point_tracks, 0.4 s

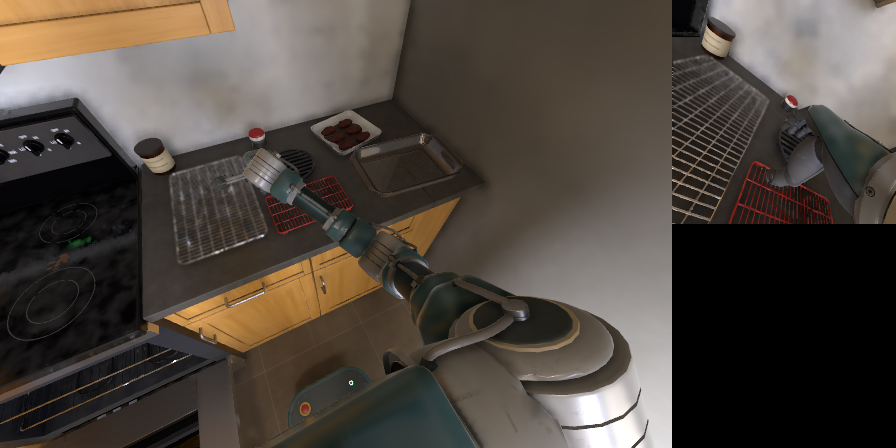R -229 -135 725, -12 33 94, -40 -88 26, 70, tips 15 4 124, 21 89 126, 4 89 125, -12 90 121, -27 92 108. Base. Head -25 55. Camera 1551, 0 -57 -82
0: (249.8, 153.6, 0.613)
1: (263.0, 190.4, 0.714)
2: (253.4, 165.4, 0.737)
3: (0.015, 0.004, 0.124)
4: (0.021, 0.089, 0.126)
5: (0.004, 0.089, 0.125)
6: (-0.012, 0.090, 0.121)
7: (-0.027, 0.092, 0.108)
base: (0.000, 0.000, 0.000)
head: (-0.437, 0.959)

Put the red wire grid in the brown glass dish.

0: (253.4, 149.1, 0.692)
1: (264.8, 182.7, 0.793)
2: (256.0, 160.2, 0.816)
7: (-0.027, 0.092, 0.109)
head: (-0.436, 0.959)
